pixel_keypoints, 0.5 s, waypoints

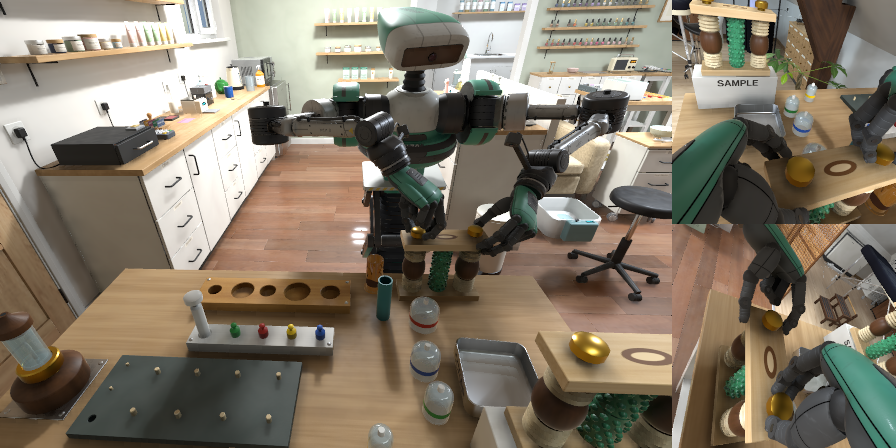R 170 11 674, 0 86 51, 85 26 -45, 21, tips 15 28 124, 24 63 125, 6 65 125, -10 41 58, -21 40 53. L 297 29 677, -69 61 39, 4 -51 86, 52, tips 15 -13 125, 24 -80 125, 6 -80 126, -10 -43 56, -22 -42 51. Base. Camera 530, -2 -86 -51

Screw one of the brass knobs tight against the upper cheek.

R589426497581503500583513494t502524492i498488496m500487495r500501498l500502498 L695464500637509491646531511t500470494i499515497m499515497r500500500l500500500 B500500500
